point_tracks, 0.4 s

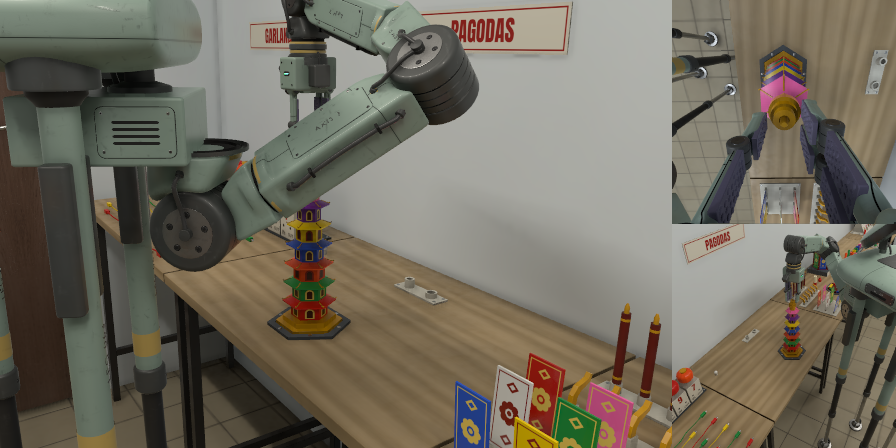R -48 -142 1104, 0 96 27, 83 -15 53, 33. Base. Camera 507, 1 -96 -27
0: (307.2, 72.5, 1.072)
1: (294.9, 143.6, 1.090)
2: (320.5, 141.3, 1.118)
base: (0.000, 0.000, 0.000)

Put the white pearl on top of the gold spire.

0: (307.3, 54.0, 1.063)
1: (294.9, 126.0, 1.082)
2: (320.7, 124.1, 1.110)
